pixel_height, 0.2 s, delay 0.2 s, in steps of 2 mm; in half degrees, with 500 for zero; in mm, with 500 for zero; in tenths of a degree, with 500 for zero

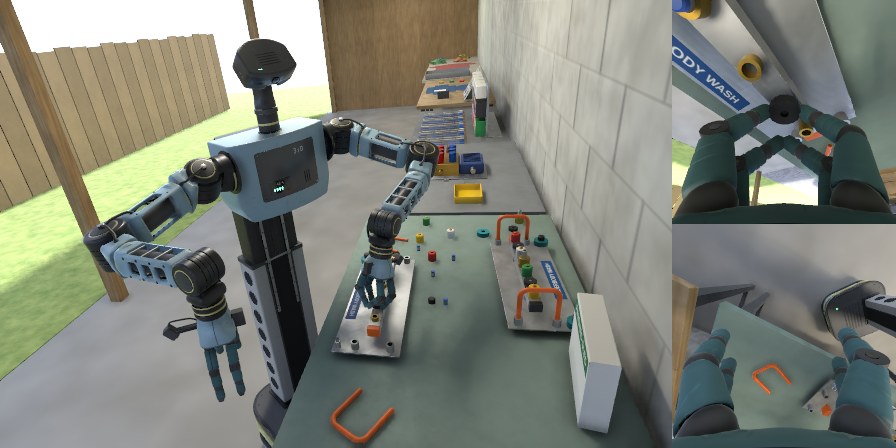R -282 577 626, 1 100 0, -26 0 97, 112, tips 18 -65 131, 19 65 131, -19 65 131, -19 -65 131. L 15 678 920, -23 95 -19, 65 1 -76, 24, tips 18 20 130, 19 -20 130, -19 -6 126, -19 5 126. Base. Camera 1607, -5 43 90, 99 12 0

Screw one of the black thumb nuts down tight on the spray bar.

R228366515t500501500i500499500m500500500r500500500 L370299464499621501485t500480492i500528487m500512493r500488493 B500500500
